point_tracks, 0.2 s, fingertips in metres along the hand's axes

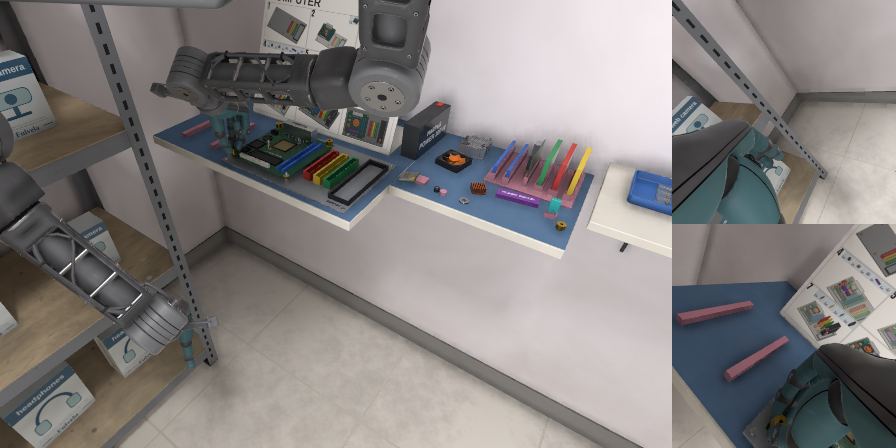R -230 -172 907, -1 77 64, 31 -61 73, 7, tips 16 36 124, 24 58 125, 5 57 125, -10 41 58. L -308 242 851, 0 77 63, 34 60 -73, 96, tips 15 12 123, 21 -106 124, 4 -106 125, -13 -107 122. Camera 1364, 0 -77 -64
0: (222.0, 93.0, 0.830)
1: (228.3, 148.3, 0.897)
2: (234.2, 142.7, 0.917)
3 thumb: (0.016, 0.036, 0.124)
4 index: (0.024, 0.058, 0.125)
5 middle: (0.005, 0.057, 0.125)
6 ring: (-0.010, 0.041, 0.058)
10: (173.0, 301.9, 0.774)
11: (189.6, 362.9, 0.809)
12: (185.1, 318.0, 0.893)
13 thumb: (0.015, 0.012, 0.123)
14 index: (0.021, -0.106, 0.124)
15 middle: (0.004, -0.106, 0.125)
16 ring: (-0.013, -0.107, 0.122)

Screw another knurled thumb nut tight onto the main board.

0: (221.9, 92.4, 0.831)
1: (229.7, 148.5, 0.895)
2: (232.8, 141.3, 0.920)
3 thumb: (0.015, 0.033, 0.124)
4 index: (0.024, 0.061, 0.125)
5 middle: (0.004, 0.062, 0.125)
6 ring: (-0.010, 0.041, 0.059)
10: (173.0, 301.5, 0.775)
11: (189.6, 362.5, 0.809)
12: (185.1, 317.7, 0.893)
